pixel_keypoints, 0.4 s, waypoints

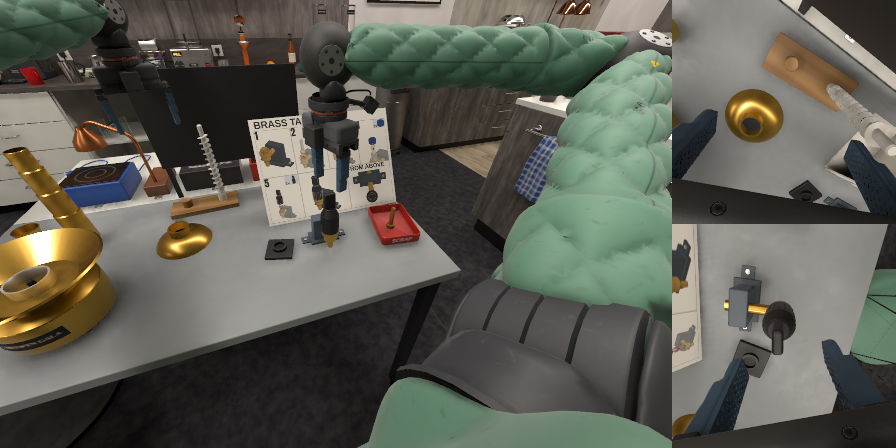R -13 -95 515, 0 78 63, 63 49 -60, 64. L -456 -246 609, 0 78 63, 77 -40 50, 110. Camera 475, 0 -78 -63

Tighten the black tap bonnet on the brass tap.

R498303375485398399513421388 L288263500343341500282357500
